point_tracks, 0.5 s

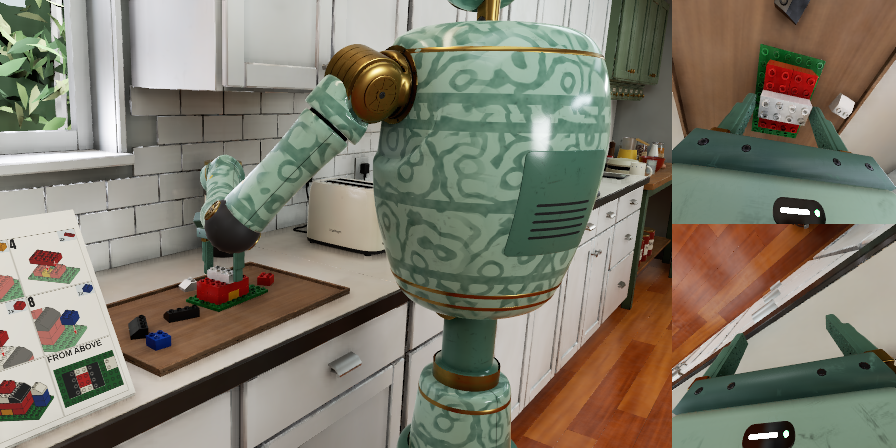R 352 34 1666, -4 97 22, -86 8 -50, 110. L -245 104 1294, -4 97 22, -84 -15 53, 75. Base. Camera 1374, 4 -97 -22
0: (464.3, 192.9, 1.640)
1: (478.0, 233.1, 1.698)
2: (442.7, 237.4, 1.634)
10: (221.9, 216.9, 1.268)
11: (206.3, 266.7, 1.319)
12: (238.7, 275.2, 1.269)
base: (0.000, 0.000, 0.000)

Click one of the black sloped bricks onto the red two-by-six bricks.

0: (464.4, 192.9, 1.639)
1: (478.1, 233.2, 1.698)
2: (442.8, 237.4, 1.634)
10: (220.0, 201.3, 1.255)
11: (204.5, 252.2, 1.307)
12: (236.9, 260.3, 1.256)
